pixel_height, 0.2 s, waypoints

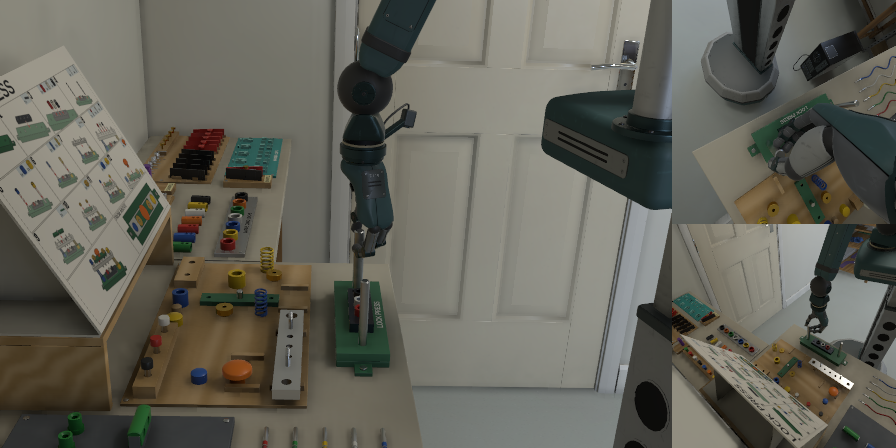R 49 450 1082, -21 80 56, 29 60 -75, 16, tips 15 31 124, 23 60 125, 5 64 126. Base. Camera 558, 1 37 93, 100 -3 0

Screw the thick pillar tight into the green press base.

R358234107500557501485t502518494i499493498m500489496 B500500500
